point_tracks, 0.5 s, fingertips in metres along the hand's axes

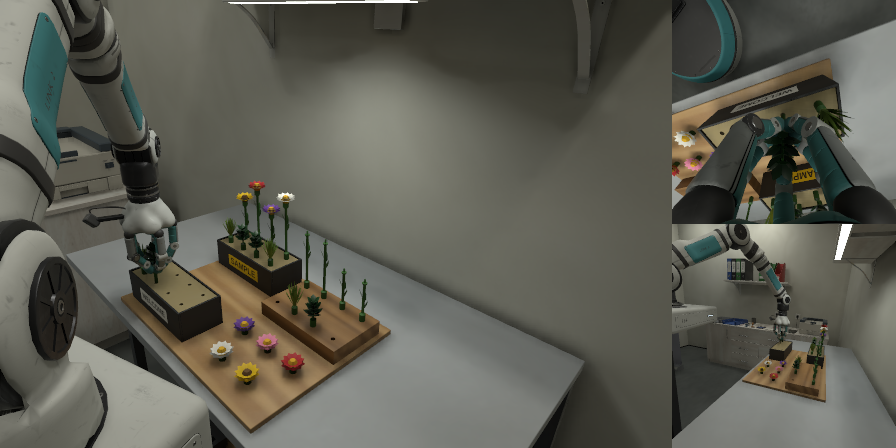R -382 85 916, -4 91 41, 46 -35 82, 6, tips 0 -12 147, 10 -3 147, 6 8 146, -7 9 146, -12 -3 147. Camera 589, 4 -91 -41
0: (145.4, 211.0, 0.867)
1: (148.5, 266.2, 0.906)
2: (158.3, 261.0, 0.927)
3 thumb: (0.000, -0.012, 0.147)
4 index: (0.010, -0.003, 0.147)
5 middle: (0.006, 0.008, 0.146)
6 ring: (-0.007, 0.009, 0.146)
7 little: (-0.012, -0.003, 0.147)

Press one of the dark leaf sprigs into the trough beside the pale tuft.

0: (146.0, 216.8, 0.872)
1: (147.3, 272.4, 0.907)
2: (160.5, 265.2, 0.935)
3 thumb: (0.000, 0.010, 0.133)
4 index: (-0.018, 0.004, 0.126)
5 middle: (-0.011, -0.016, 0.123)
6 ring: (0.009, -0.015, 0.125)
7 little: (0.018, 0.003, 0.124)
